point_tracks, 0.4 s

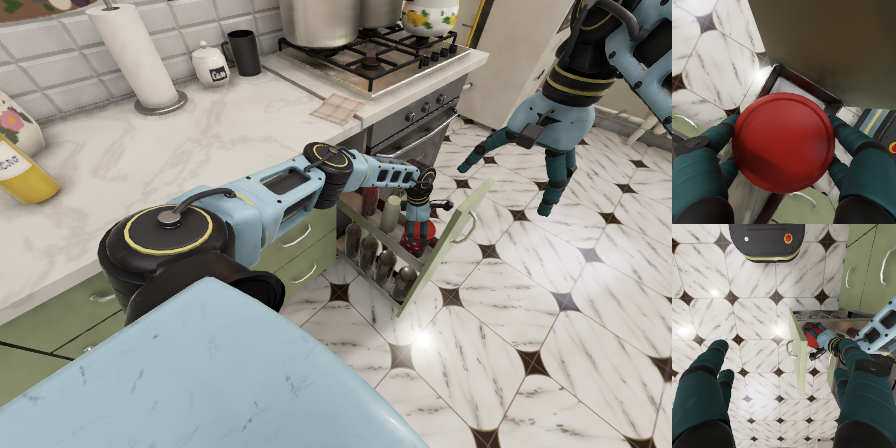R 278 -71 403, 0 62 78, -68 -58 46, 112, tips 19 -66 131, 19 66 131, -19 66 131, -19 -66 131. L 264 20 792, 25 66 71, -30 75 -59, 84, tips 19 50 131, 19 -51 132, -19 -47 131, -19 46 131. Camera 1226, 0 -62 -79
0: (558.6, 105.7, 0.309)
1: (550.2, 201.0, 0.373)
2: (469.0, 160.4, 0.433)
3: (0.019, -0.066, 0.131)
4: (0.019, 0.066, 0.131)
5: (-0.019, 0.066, 0.131)
6: (-0.019, -0.066, 0.131)
10: (417.2, 202.1, 0.707)
11: (416.1, 242.2, 0.762)
12: (419.5, 217.2, 0.823)
13: (0.019, 0.050, 0.131)
14: (0.019, -0.051, 0.132)
15: (-0.019, -0.047, 0.131)
16: (-0.019, 0.046, 0.131)

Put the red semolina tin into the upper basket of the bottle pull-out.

0: (559.0, 105.7, 0.309)
1: (550.4, 201.1, 0.372)
2: (469.2, 160.3, 0.433)
10: (417.3, 202.1, 0.707)
11: (416.0, 243.4, 0.759)
12: (419.7, 216.1, 0.825)
13: (0.019, 0.055, 0.131)
14: (0.019, -0.057, 0.131)
15: (-0.019, -0.054, 0.131)
16: (-0.019, 0.053, 0.131)
